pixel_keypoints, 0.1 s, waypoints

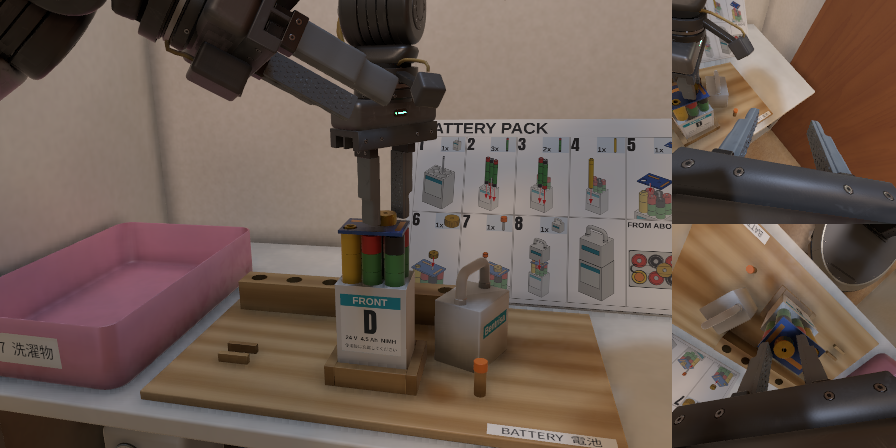R 55 -15 658, 3 96 27, -79 19 -58, 32. L 15 -95 439, 85 40 34, 36 2 -93, 60. Camera 1178, -4 -96 -27

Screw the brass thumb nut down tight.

R547313502555469517541488486 L369178500542290499500318500
